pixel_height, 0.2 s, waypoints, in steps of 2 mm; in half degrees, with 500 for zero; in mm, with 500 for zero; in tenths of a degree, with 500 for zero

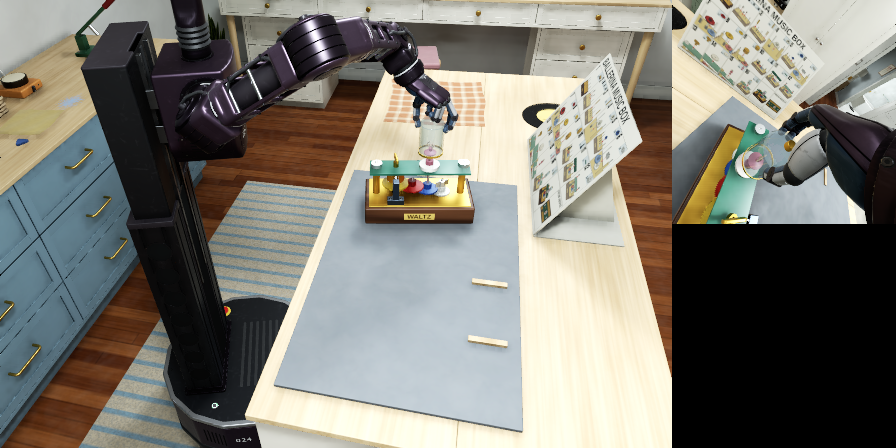R 181 588 1034, 0 100 0, 95 0 -32, 48, tips 13 9 104, 20 69 106, 5 69 105, -8 36 47, -18 35 43. Base. Camera 1704, -3 64 77, 100 5 0

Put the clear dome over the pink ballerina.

R431132547501499500486t501515498i498491499m500492498r500500500l501499500 B500500500
